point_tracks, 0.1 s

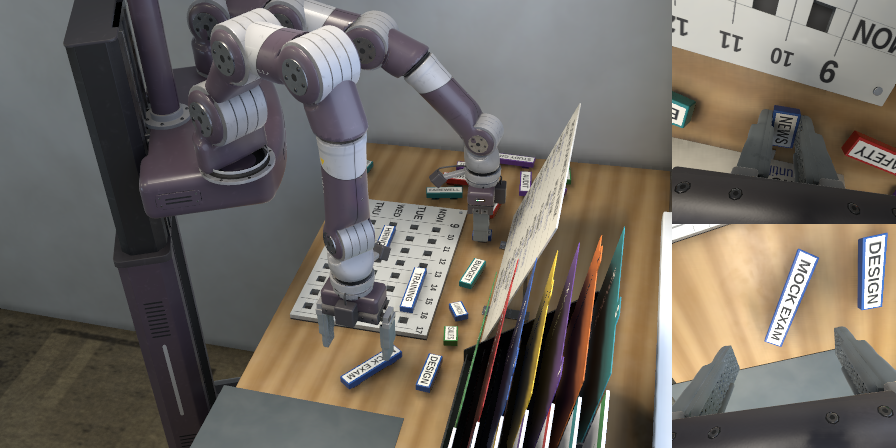R 36 197 1472, 7 80 59, 93 16 -34, 94. L 293 13 1800, 8 80 59, 20 -59 78, 24. Base. Camera 1106, -8 -80 -59
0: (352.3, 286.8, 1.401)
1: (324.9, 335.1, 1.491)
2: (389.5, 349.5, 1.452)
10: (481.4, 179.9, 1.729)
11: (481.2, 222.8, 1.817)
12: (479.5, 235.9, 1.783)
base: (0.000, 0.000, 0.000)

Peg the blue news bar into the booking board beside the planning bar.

0: (352.4, 287.0, 1.401)
1: (325.0, 335.3, 1.491)
2: (389.6, 349.7, 1.453)
10: (481.5, 180.8, 1.730)
11: (480.6, 227.0, 1.809)
12: (479.8, 233.1, 1.793)
